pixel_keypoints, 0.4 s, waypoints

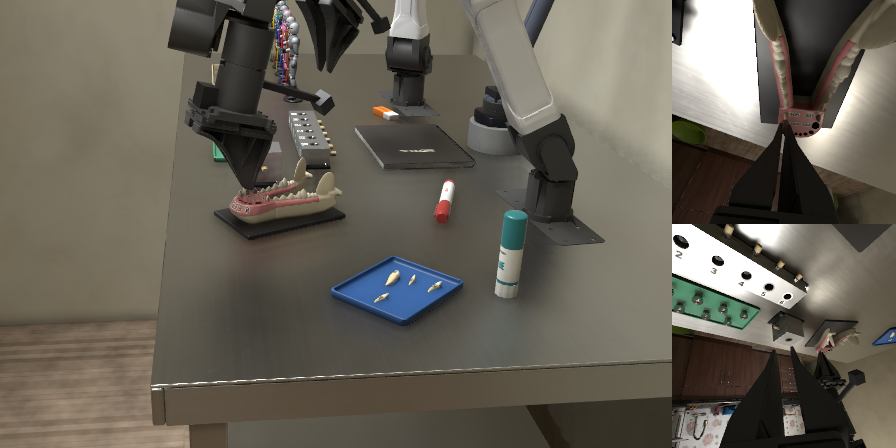R -15 -251 1296, -34 93 -11, 84 24 -49, 15. L -112 -57 1069, -26 93 28, 45 37 -81, 5. Camera 425, 4 -92 -39

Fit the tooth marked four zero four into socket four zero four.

R515159500482259499498263501 L432299499415438502409431499
